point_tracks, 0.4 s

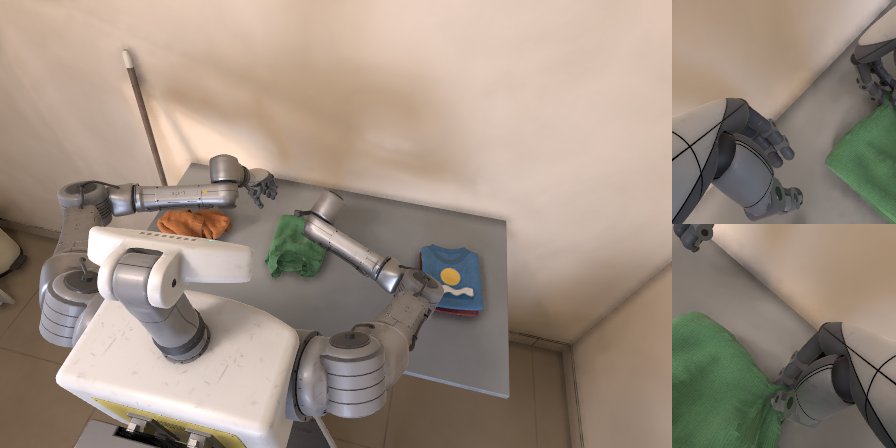R -45 4 1354, -7 66 75, 5 -75 66, 0, tips 18 47 133, 22 63 136, 7 61 136, -11 54 131. L -226 -78 1326, 3 65 76, -53 66 -53, 32, tips 15 -26 134, 25 -75 136, 7 -74 135, -12 -75 131. Base. Camera 1104, 1 -62 -79
0: (323.2, 198.7, 1.264)
1: (321.1, 226.5, 1.347)
2: (321.5, 221.9, 1.360)
3: (0.018, 0.047, 0.133)
4: (0.022, 0.063, 0.136)
5: (0.007, 0.061, 0.136)
6: (-0.011, 0.054, 0.131)
10: (258.7, 171.2, 1.234)
11: (260.0, 203.8, 1.312)
12: (270.1, 193.8, 1.340)
13: (0.015, -0.026, 0.134)
14: (0.025, -0.075, 0.136)
15: (0.007, -0.074, 0.135)
16: (-0.012, -0.075, 0.131)
base: (0.000, 0.000, 0.000)

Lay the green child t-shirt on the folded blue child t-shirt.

0: (324.9, 198.9, 1.264)
1: (321.3, 226.6, 1.347)
2: (321.6, 222.0, 1.360)
3: (0.022, 0.077, 0.117)
4: (0.021, 0.039, 0.126)
5: (0.006, 0.049, 0.130)
10: (278.3, 182.0, 1.274)
11: (279.4, 213.7, 1.348)
12: (287.2, 204.2, 1.377)
13: (0.014, -0.028, 0.134)
14: (0.025, -0.073, 0.136)
16: (-0.012, -0.074, 0.131)
